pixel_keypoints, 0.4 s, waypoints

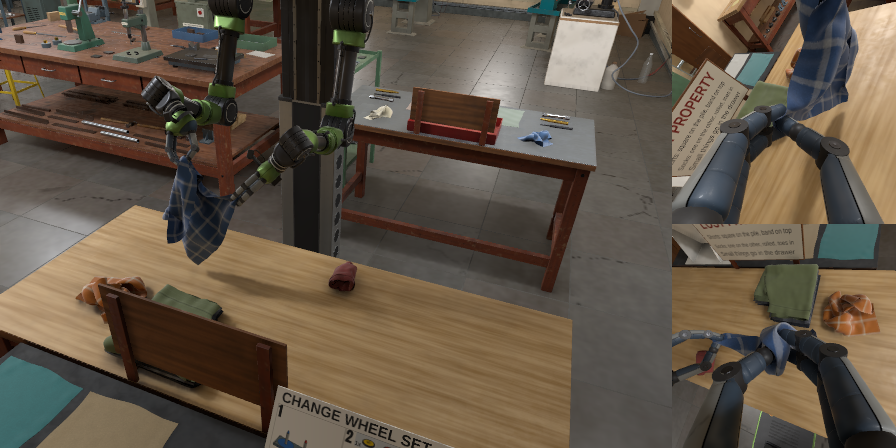R -444 -177 1500, 6 98 -17, -99 9 13, 0, tips 0 -7 145, 12 3 147, -12 3 147. L -281 -71 1499, -73 68 -11, -11 3 99, 0, tips 0 0 143, 12 -6 149, -12 -2 146. Base. Camera 1832, 3 -85 -53

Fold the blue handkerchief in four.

R349362508354420506347421506t500528483i500477487m500475486 L437399487409445474408441474t500476483i500526485m500521488 B499500500
